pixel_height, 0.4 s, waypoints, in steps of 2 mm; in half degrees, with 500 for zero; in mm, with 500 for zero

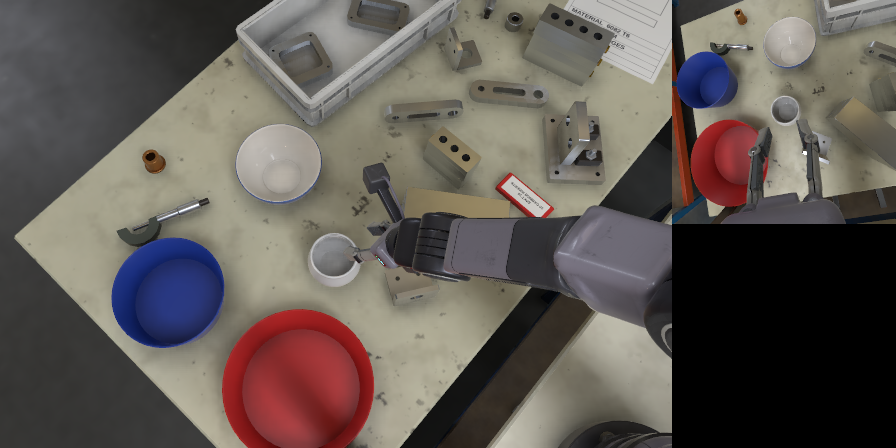R 31 743 242, -36 88 32, 68 2 73, 34. Camera 1860, -1 94 34, 100 1 0

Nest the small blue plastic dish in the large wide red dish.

R254242529505494531500
